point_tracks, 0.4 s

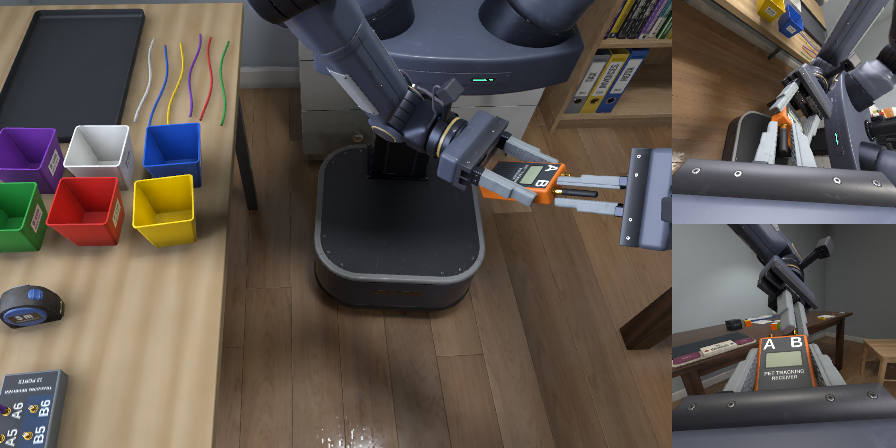R 269 -59 699, 80 48 -36, -60 66 -45, 60. L 294 -40 659, -68 -12 72, 7 -99 -10, 16. Camera 733, 2 -55 -83
0: (456.8, 141.0, 0.743)
1: (548.1, 160.9, 0.717)
2: (522.8, 197.6, 0.681)
10: (676.9, 199.9, 0.573)
11: (568.9, 177.0, 0.657)
12: (565.5, 205.1, 0.661)

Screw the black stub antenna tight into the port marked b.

0: (456.9, 140.9, 0.743)
1: (546.8, 162.9, 0.715)
2: (524.6, 195.1, 0.683)
10: (676.7, 200.3, 0.572)
11: (563.6, 181.6, 0.648)
12: (570.4, 200.5, 0.669)
